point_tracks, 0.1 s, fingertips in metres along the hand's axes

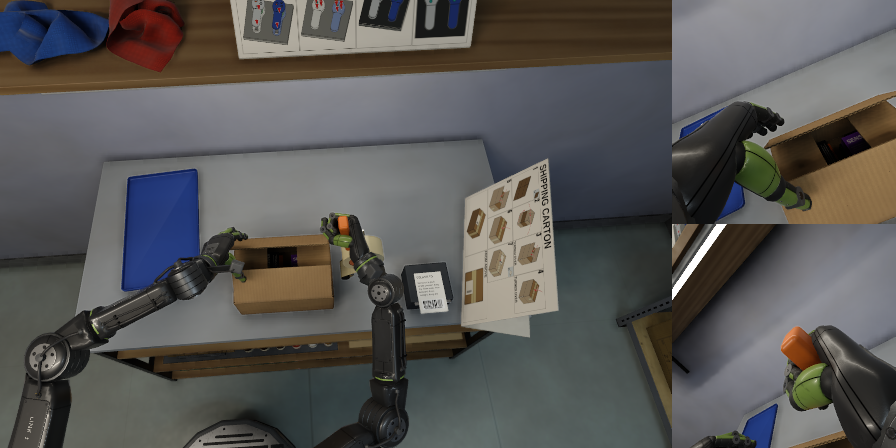R -42 -3 1027, -94 -26 22, 30 -93 21, 0, tips 12 57 105, 20 36 72, 4 39 65, -10 33 62, -16 26 73. L -238 84 1111, 33 34 88, 8 92 -39, 96, tips 15 9 124, 21 -103 125, 4 -102 126, -13 -103 122, -28 -101 104. Base. Camera 1237, 1 -44 -90
0: (365.9, 235.0, 1.000)
1: (315.7, 225.5, 1.024)
2: (318.3, 217.6, 1.029)
3 thumb: (0.012, 0.057, 0.105)
4 index: (0.020, 0.036, 0.072)
5 middle: (0.004, 0.039, 0.065)
6 ring: (-0.010, 0.033, 0.062)
7 little: (-0.016, 0.026, 0.073)
10: (214.7, 241.9, 1.005)
11: (241.5, 278.3, 1.089)
12: (241.5, 235.0, 1.133)
13 thumb: (0.015, 0.009, 0.124)
14 index: (0.021, -0.103, 0.125)
15 middle: (0.004, -0.102, 0.126)
16 ring: (-0.013, -0.103, 0.122)
17 little: (-0.028, -0.101, 0.104)
base: (0.000, 0.000, 0.000)

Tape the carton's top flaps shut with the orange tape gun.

0: (365.8, 234.8, 0.998)
1: (315.7, 225.6, 1.024)
2: (318.3, 217.6, 1.028)
3 thumb: (0.016, 0.075, 0.094)
4 index: (0.020, 0.036, 0.070)
5 middle: (0.004, 0.041, 0.060)
6 ring: (-0.011, 0.035, 0.057)
7 little: (-0.015, 0.025, 0.073)
10: (215.9, 244.4, 1.017)
11: (242.4, 278.5, 1.102)
12: (242.4, 238.9, 1.143)
13 thumb: (0.015, 0.004, 0.125)
14 index: (0.021, -0.098, 0.126)
15 middle: (0.004, -0.098, 0.126)
16 ring: (-0.013, -0.098, 0.122)
17 little: (-0.028, -0.098, 0.105)
